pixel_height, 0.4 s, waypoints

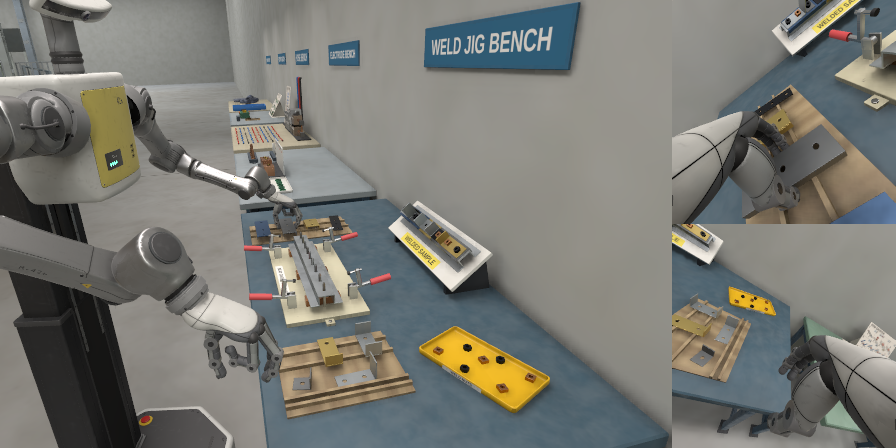R -162 462 561, 0 100 0, 100 0 -6, 58, tips 13 14 134, 25 88 136, 6 88 136, -11 44 71. L -216 625 1626, 0 100 0, -97 0 -24, 51, tips 13 -16 134, 26 -83 135, 7 -83 136, -11 -44 71. Base. Camera 649, -1 36 93, 100 3 0

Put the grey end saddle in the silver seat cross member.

R243368187500500500499t500500500m500501500r500500500 L286224026500500500482t505454485i498521496m499521492r500500497 B500500500
